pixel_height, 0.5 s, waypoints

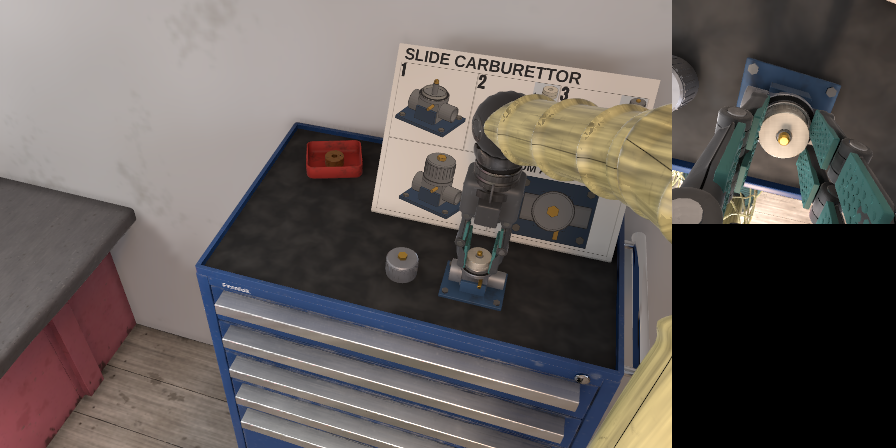R 214 681 676, 0 100 0, 94 0 -33, 35. Base. Camera 762, -1 68 74, 100 1 0

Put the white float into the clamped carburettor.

R466232113500500499540 B500500500
